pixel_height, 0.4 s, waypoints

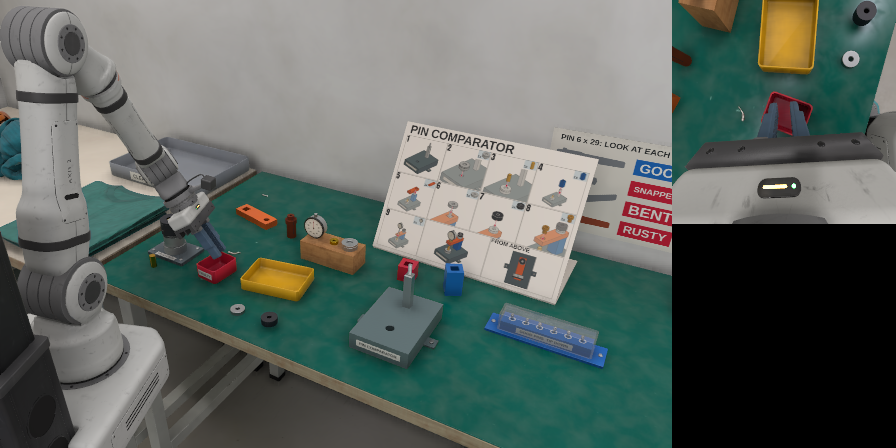R -263 684 1108, 49 87 -9, -19 0 -98, 17. Camera 746, 0 49 87, 100 0 0

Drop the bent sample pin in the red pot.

R224232072502512507513
